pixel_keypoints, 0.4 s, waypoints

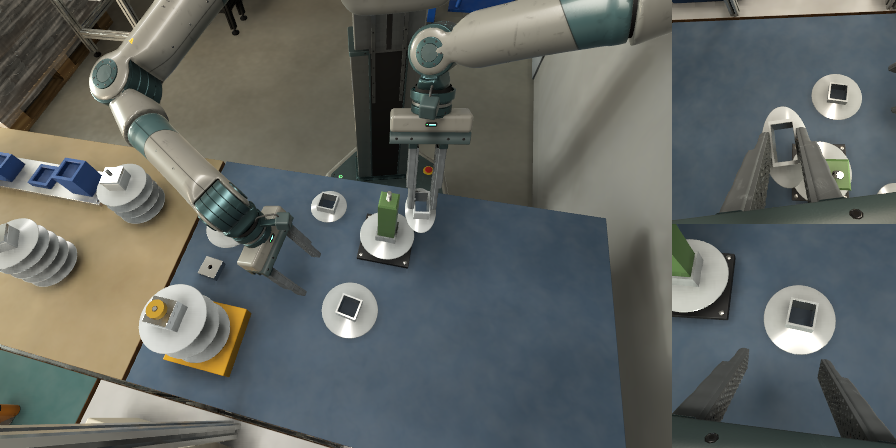R -64 104 805, 49 52 70, -32 86 -41, 80. L 160 -43 688, 4 85 53, -99 -4 13, 29. Camera 875, -10 -46 -88

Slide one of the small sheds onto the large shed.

R436530500 L559350558543438556563442555
